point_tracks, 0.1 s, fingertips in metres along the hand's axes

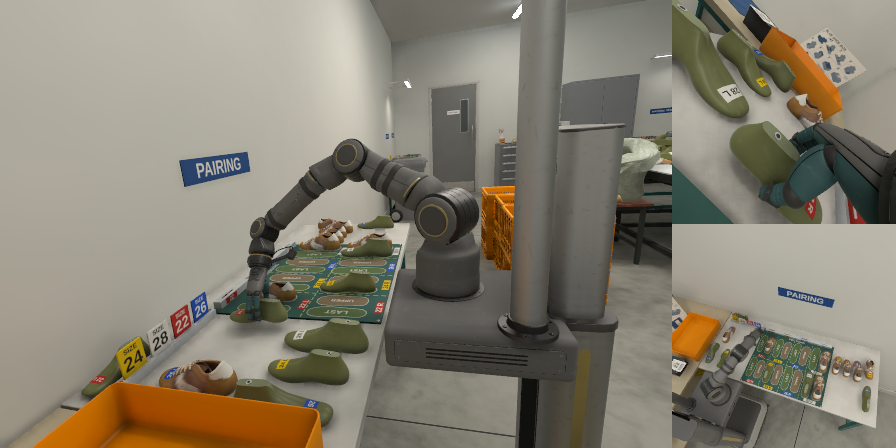R -191 228 881, 10 97 24, -25 26 -93, 37, tips 13 12 104, 17 61 105, 3 62 106. Base. Camera 464, -9 -97 -24
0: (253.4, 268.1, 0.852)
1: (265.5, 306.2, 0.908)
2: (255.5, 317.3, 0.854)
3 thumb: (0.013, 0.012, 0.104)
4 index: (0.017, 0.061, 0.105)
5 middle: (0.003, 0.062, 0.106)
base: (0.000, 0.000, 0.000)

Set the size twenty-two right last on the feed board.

0: (259.6, 248.4, 0.844)
1: (270.2, 289.3, 0.893)
2: (263.0, 296.8, 0.853)
3 thumb: (0.015, 0.037, 0.099)
4 index: (0.017, 0.046, 0.101)
5 middle: (0.003, 0.052, 0.103)
